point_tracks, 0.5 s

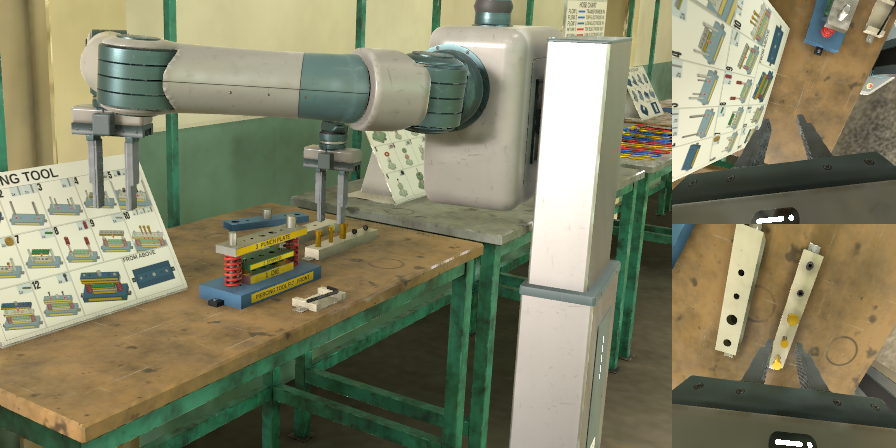R -12 -16 2077, -2 97 24, 90 13 -41, 40. L -386 -39 1539, -3 97 24, 98 7 -17, 49. Base. Camera 579, 3 -97 -24
0: (331.2, 166.3, 2.048)
1: (318.6, 214.9, 2.089)
2: (341.5, 218.0, 2.064)
10: (111.8, 132.3, 1.510)
11: (132.7, 201.9, 1.533)
12: (95.5, 199.3, 1.544)
base: (0.000, 0.000, 0.000)

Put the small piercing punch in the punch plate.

0: (330.8, 173.2, 2.052)
1: (318.2, 221.5, 2.093)
2: (341.0, 224.8, 2.069)
10: (111.9, 132.2, 1.510)
11: (132.8, 201.8, 1.533)
12: (95.6, 199.2, 1.545)
